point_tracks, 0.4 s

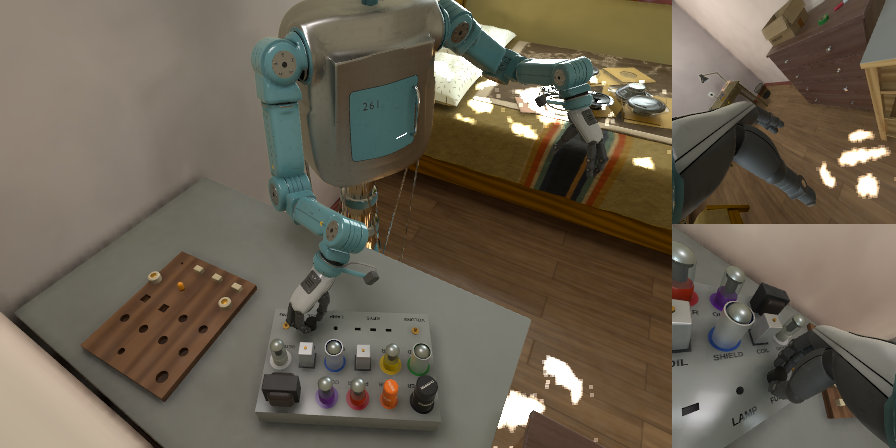R -53 212 841, 3 72 69, -83 41 -39, 21, tips 14 29 124, 25 65 125, 6 65 126. L 631 -168 1024, 3 72 70, -47 -61 64, 96, tips 15 12 123, 21 -106 124, 4 -106 125. Base. Camera 816, -3 -72 -70
0: (306.5, 286.9, 0.757)
1: (318.7, 315.3, 0.849)
2: (302.9, 324.7, 0.833)
3: (0.014, 0.029, 0.124)
4: (0.025, 0.065, 0.125)
5: (0.006, 0.065, 0.126)
10: (591.1, 119.4, 0.940)
11: (553.4, 149.6, 1.061)
12: (591.0, 171.4, 0.987)
13: (0.015, 0.012, 0.123)
14: (0.021, -0.106, 0.124)
15: (0.004, -0.106, 0.125)
base: (0.000, 0.000, 0.000)

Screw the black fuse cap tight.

0: (306.1, 286.8, 0.758)
1: (316.5, 311.2, 0.857)
2: (304.6, 329.0, 0.825)
3: (0.015, 0.024, 0.124)
4: (0.025, 0.068, 0.125)
5: (0.006, 0.070, 0.126)
10: (591.2, 119.4, 0.940)
11: (553.4, 149.6, 1.061)
12: (591.0, 171.4, 0.987)
